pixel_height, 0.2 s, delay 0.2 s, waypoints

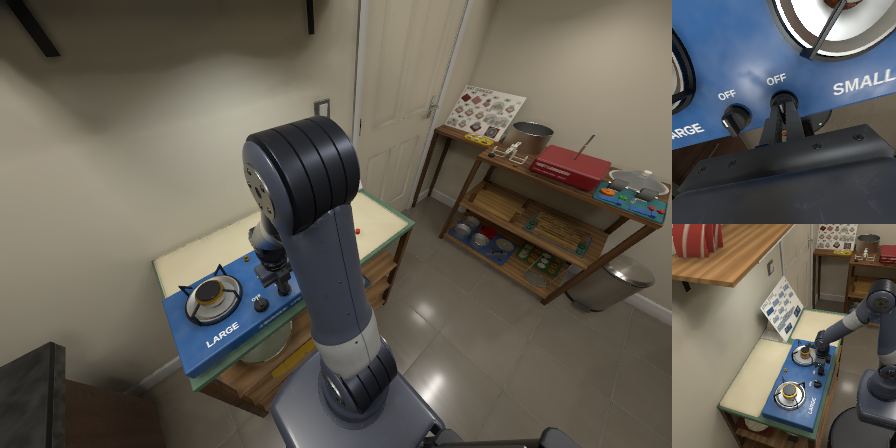R -164 621 356, 0 100 1, 76 0 65, 9. Base. Camera 729, 0 71 71, 100 0 0

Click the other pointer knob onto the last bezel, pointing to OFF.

R282285099500499500491 B500500500
